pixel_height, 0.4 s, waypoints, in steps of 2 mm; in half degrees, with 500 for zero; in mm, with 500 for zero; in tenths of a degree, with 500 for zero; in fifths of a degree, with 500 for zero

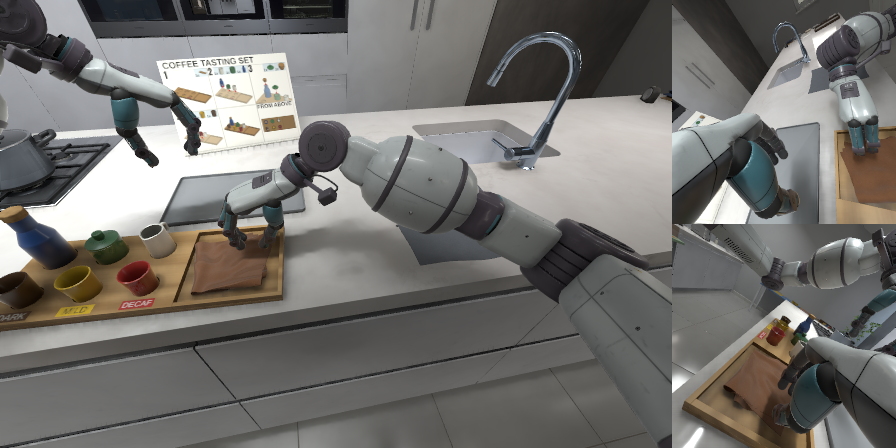R -174 392 386, -22 98 -2, -97 -22 -12, 25, tips 21 36 153, 30 81 154, 6 80 154. L -332 245 493, 0 100 1, -74 1 -67, 54, tips 21 -21 153, 30 -95 154, 6 -95 155. Base. Head 0 42. Camera 1362, 0 67 74, 100 0 0

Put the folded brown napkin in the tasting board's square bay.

R253245476500500500501t500500500i500500500m500500500 L170150558500500500499t500500500i500500500m500500500 B500500500
